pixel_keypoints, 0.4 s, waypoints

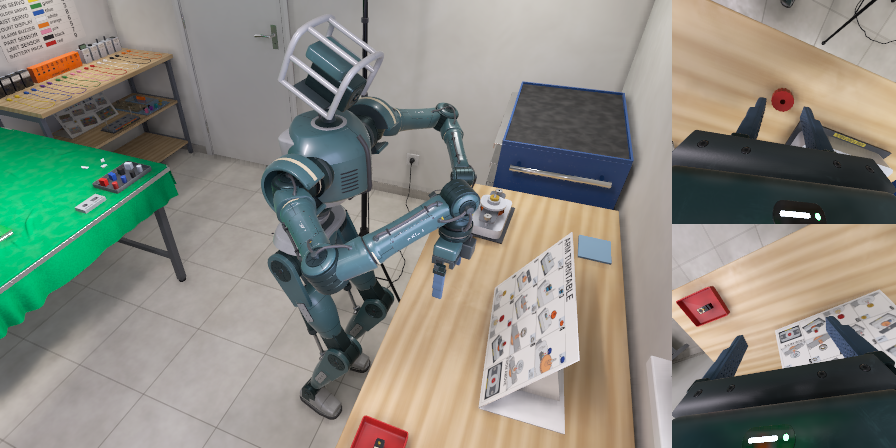R 249 115 1012, 3 79 61, 51 -54 67, 110. L 408 14 1563, 4 78 62, 29 -60 74, 49. Base. Camera 1037, -3 -79 -61

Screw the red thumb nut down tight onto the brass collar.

R616513500 L620476515616509514614527514 B500500500
